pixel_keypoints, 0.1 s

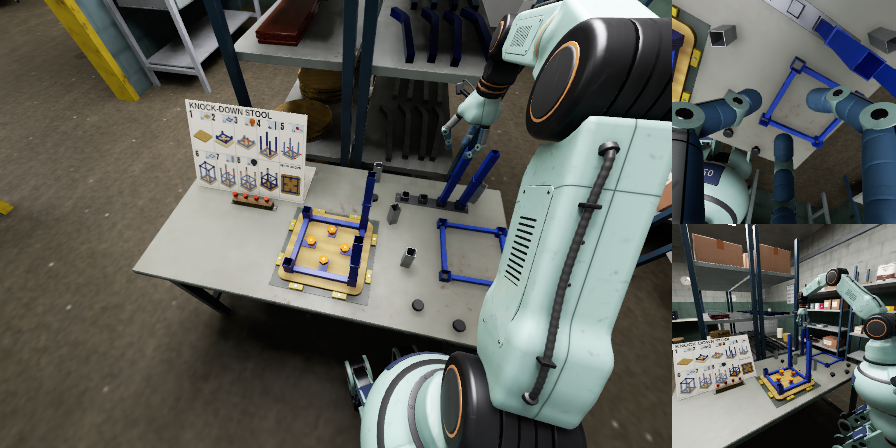R 343 -213 687, -1 57 82, 98 18 -11, 42, tips 0 -29 146, 25 14 147, -25 14 146. Base. Camera 783, 0 -55 -84

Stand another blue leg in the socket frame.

R653316544620374539642378540t500500500i501500500m500500500 B500500500
